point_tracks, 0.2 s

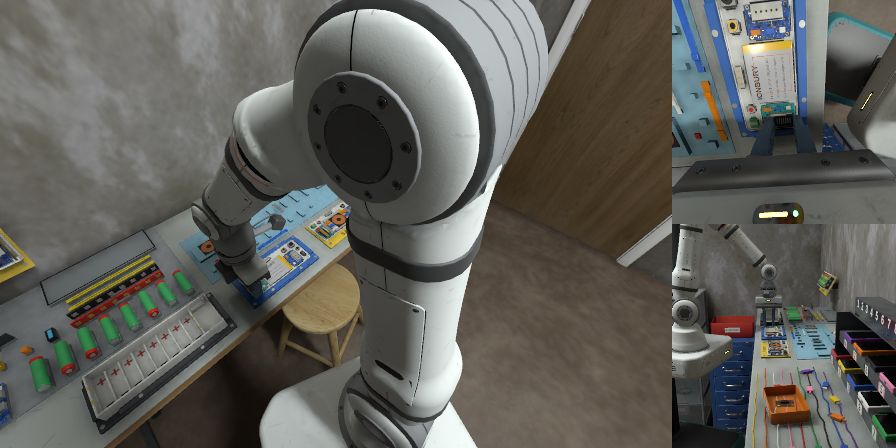R -178 135 606, 0 68 73, 71 51 -48, 24. Camera 557, 0 -68 -73
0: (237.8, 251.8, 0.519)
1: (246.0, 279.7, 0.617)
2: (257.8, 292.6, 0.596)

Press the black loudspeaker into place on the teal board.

0: (237.7, 251.7, 0.519)
1: (244.1, 277.6, 0.621)
2: (259.9, 294.8, 0.592)
